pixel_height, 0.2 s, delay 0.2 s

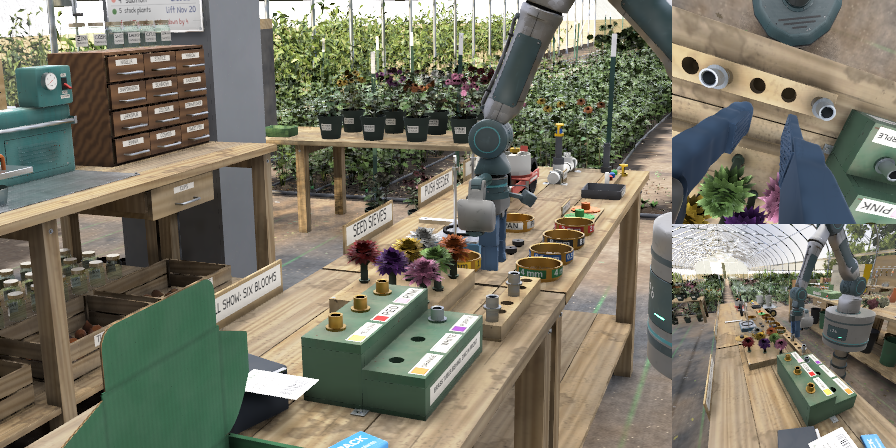R 287 486 1675, 0 100 -1, -42 -1 -91, 36. Base. Camera 613, -1 23 97, 100 3 0

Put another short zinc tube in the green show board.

R509255122501500500500 B500500500
